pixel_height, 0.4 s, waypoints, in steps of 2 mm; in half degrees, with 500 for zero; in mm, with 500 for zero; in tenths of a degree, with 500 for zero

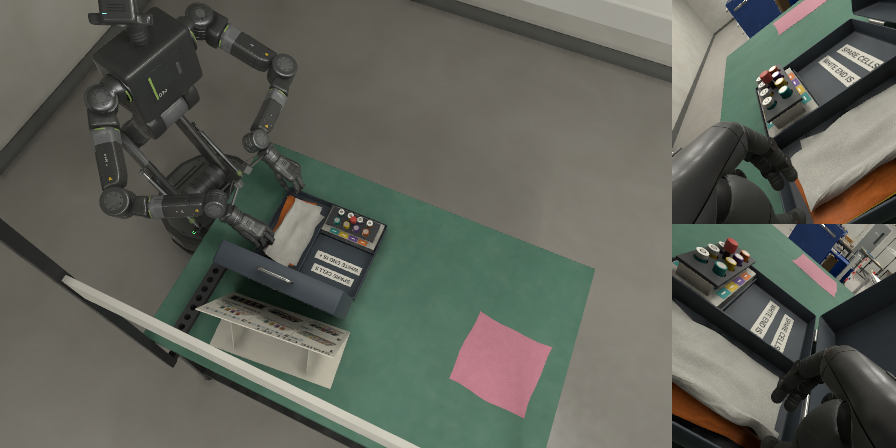R -264 1672 781, 15 99 -3, 90 -15 -42, 30, tips 15 24 124, 24 69 126, 6 69 125, -10 41 66, -22 39 59. L -177 1673 972, 10 99 -13, -90 15 42, 24, tips 15 -27 125, 24 -66 125, 6 -66 125, -10 -40 66, -22 -39 59. Base. Camera 2564, -1 90 45, 100 1 0

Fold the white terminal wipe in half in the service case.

R262236449500500501501t499500500i500500499m500500500r500500500l500500500 L290187448500500501501i500500500m500500500r500500500l500500500 B500500500
